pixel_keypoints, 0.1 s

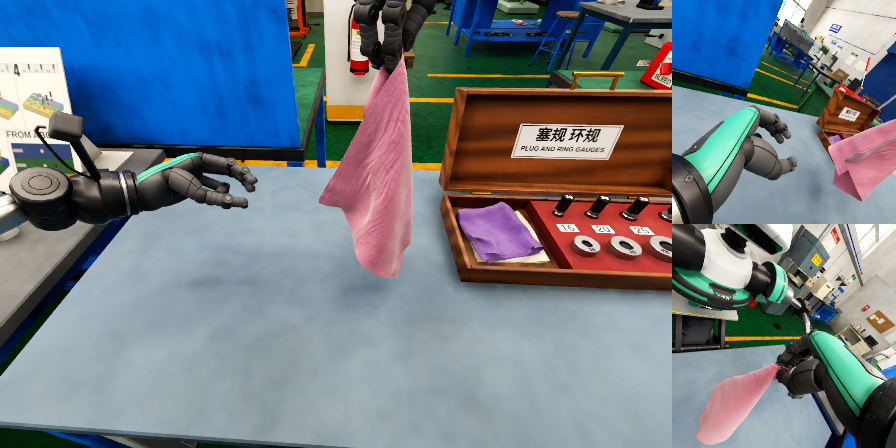R 53 -164 289, -18 81 55, -73 27 -63, 0, tips 14 44 123, 24 52 124, 6 54 124, -11 43 56, -22 42 51. L -142 -50 451, 92 31 22, -6 70 -71, 29, tips 15 -25 125, 24 -68 125, 6 -69 125, -10 -40 66, -21 -39 60. Base. Head 4 36. Camera 440, -1 -72 -70

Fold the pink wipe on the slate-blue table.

R598079500t503511496i498495498m499494497r500500500l501500500 L325408497t500501499i500500500m500500500r500500499l500500500 B500500500
